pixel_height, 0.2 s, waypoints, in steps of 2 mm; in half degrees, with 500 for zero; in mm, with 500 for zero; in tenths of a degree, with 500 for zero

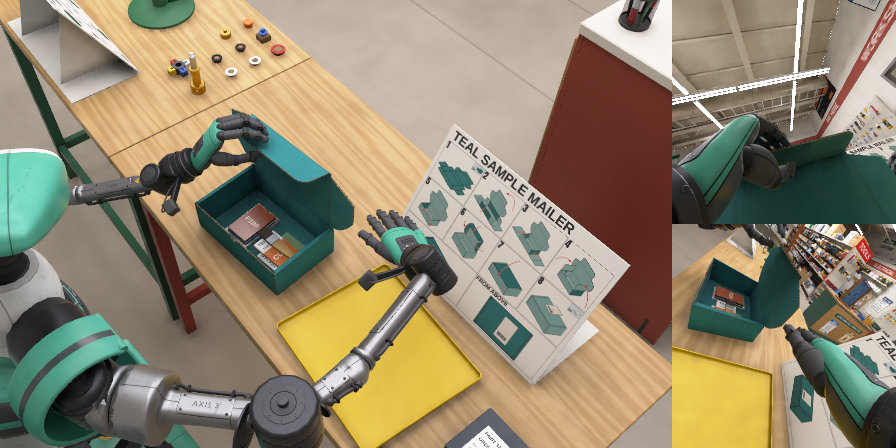R 104 1100 755, -6 99 16, -26 -17 95, 29, tips 55 104 74, 27 144 97, 4 154 102, -17 145 98, -39 121 88. L -141 984 956, 98 14 11, -13 98 -14, 21, tips 16 -31 123, 21 -67 125, 4 -68 125, -12 -66 121, -27 -68 109. Base. Camera 2048, 0 79 61, 100 0 0

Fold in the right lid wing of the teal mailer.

R388266474500500500499t500500500m500500500r500500500l500502497 L268145532500500500496t499500501i500503501m500504501r500505500l500505500 B500500500
